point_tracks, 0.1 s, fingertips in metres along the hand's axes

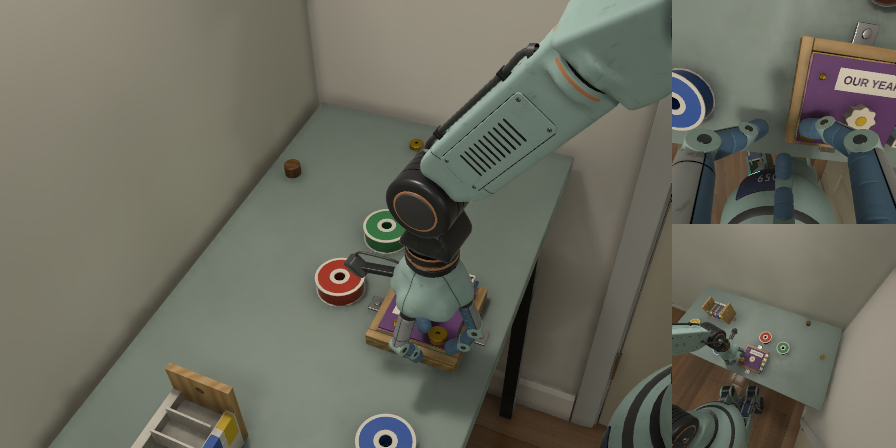R 118 144 909, 8 71 70, 74 -51 44, 35, tips 0 -26 147, 22 12 146, -22 13 146. Base. Camera 816, -8 -71 -70
0: (430.9, 275.2, 0.825)
1: (414.6, 352.1, 0.897)
2: (444.8, 326.4, 0.921)
3 thumb: (0.000, -0.026, 0.147)
4 index: (0.022, 0.012, 0.146)
5 middle: (-0.022, 0.013, 0.146)
base: (0.000, 0.000, 0.000)

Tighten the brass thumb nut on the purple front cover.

0: (434.3, 266.0, 0.834)
1: (422.6, 342.3, 0.905)
2: (443.3, 318.3, 0.929)
3 thumb: (0.000, -0.023, 0.146)
4 index: (0.019, 0.011, 0.145)
5 middle: (-0.020, 0.011, 0.145)
